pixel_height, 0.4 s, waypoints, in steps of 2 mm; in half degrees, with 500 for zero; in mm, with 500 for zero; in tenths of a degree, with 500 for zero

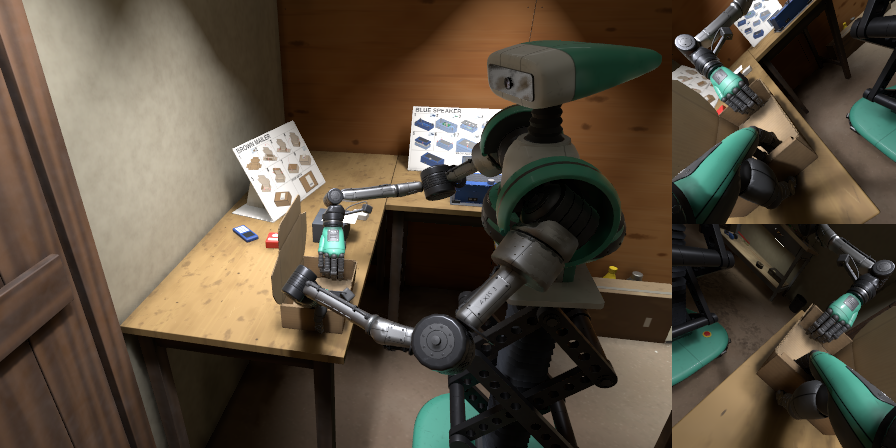R -3 754 1127, 1 100 0, -3 0 -100, 3, tips 16 48 122, 20 68 125, 4 66 124, -12 64 121, -27 65 109. L -46 755 894, -1 100 0, -26 0 -96, 32, tips 16 -33 123, 21 -79 125, 4 -80 125, -13 -75 121, -28 -78 109. Base. Camera 1572, -1 46 89, 100 1 0

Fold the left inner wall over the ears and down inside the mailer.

R338272409500500500497t500521490i500482494m500493498r500495498l500500500 L321325409500501500480t500492498i500508499m500504500r500501500l500501500 B500500500
